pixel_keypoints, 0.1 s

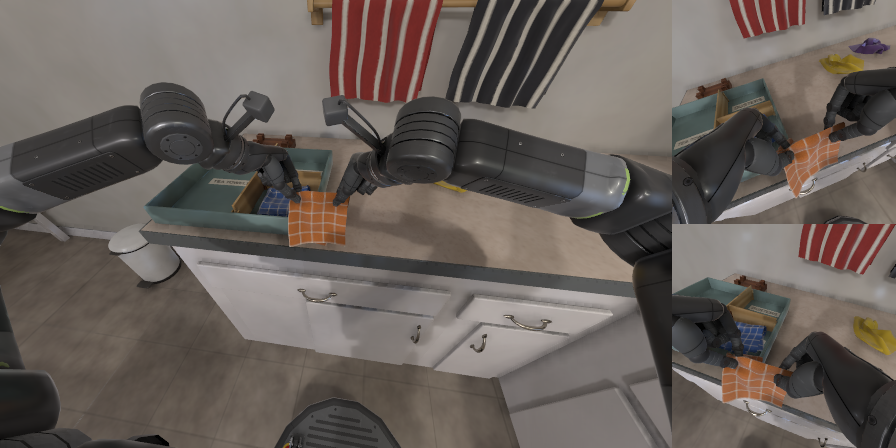R 6 -51 447, -47 59 66, 14 -68 72, 0, tips 16 40 124, 16 56 125, 6 45 62, -11 43 56, -22 42 51. L -80 -59 455, 43 70 57, -15 68 -72, 0, tips 16 -39 124, 16 -55 125, 7 -45 62, -11 -43 56, -22 -42 51. Base. Head 8 42. Camera 430, 0 -72 -69

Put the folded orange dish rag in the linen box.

R538388505502465504504456503t500509497i501492497m500500500r500500500l500500500 L424375503459459503462451503t500492497i501508497m500500500r500500500l500500500 B498548499
